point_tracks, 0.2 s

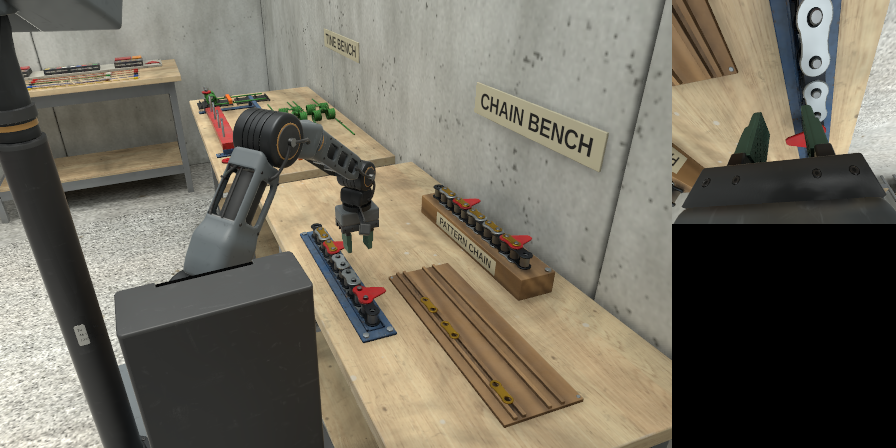R 54 48 1322, 4 88 48, -95 19 -27, 42. Base. Camera 770, -4 -88 -47
0: (355.7, 199.2, 1.264)
1: (368.1, 240.0, 1.330)
2: (345.0, 244.8, 1.314)
base: (0.000, 0.000, 0.000)

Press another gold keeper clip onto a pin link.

0: (373.6, 205.8, 1.230)
1: (385.5, 247.4, 1.295)
2: (362.0, 252.5, 1.279)
